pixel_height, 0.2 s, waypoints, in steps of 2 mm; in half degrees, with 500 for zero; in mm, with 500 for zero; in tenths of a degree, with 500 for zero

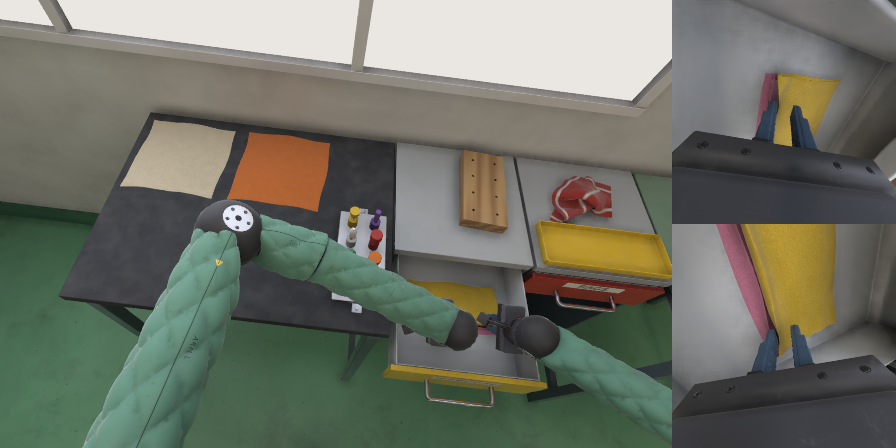R 489 955 280, 3 91 40, 8 -40 91, 20. L 318 957 294, 4 91 40, 8 -41 91, 20. Base. Camera 1709, 6 86 51, 100 -7 0

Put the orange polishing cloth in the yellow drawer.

R492322379498500500500 L429316378498500501500 B500500500
